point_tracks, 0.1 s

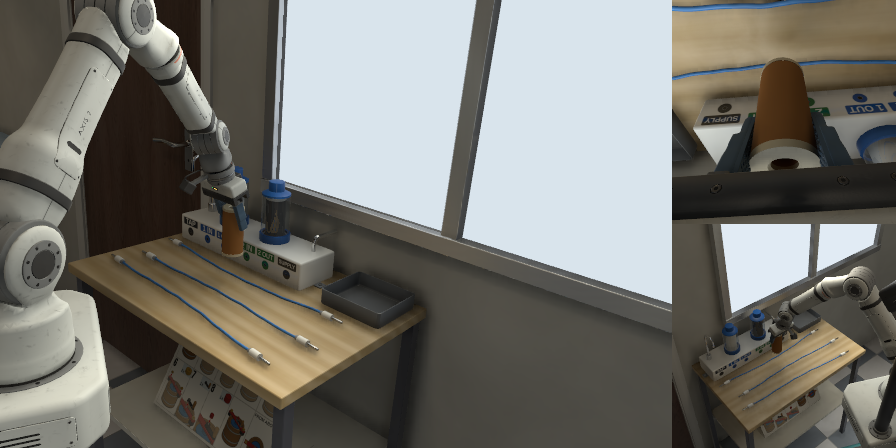R -243 -6 1340, 13 81 57, -78 -27 57, 49. Camera 616, 8 -94 -33
0: (220.6, 177.4, 1.271)
1: (242.9, 224.5, 1.320)
2: (223.5, 216.7, 1.359)

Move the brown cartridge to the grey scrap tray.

0: (240.5, 179.1, 1.253)
1: (262.0, 226.5, 1.303)
2: (242.9, 219.0, 1.340)
